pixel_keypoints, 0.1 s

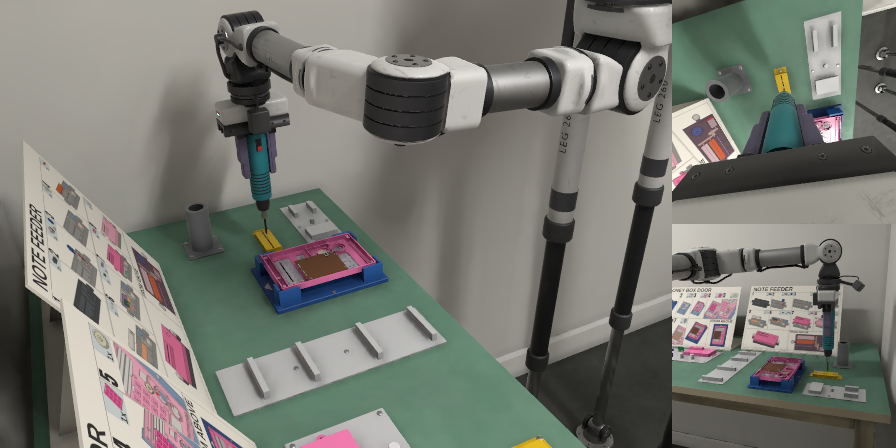R -132 -96 1076, 5 87 49, 91 -24 34, 35. Base. Camera 581, -5 -87 -48

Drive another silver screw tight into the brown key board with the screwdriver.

R414317502409422504433413501 B500500500
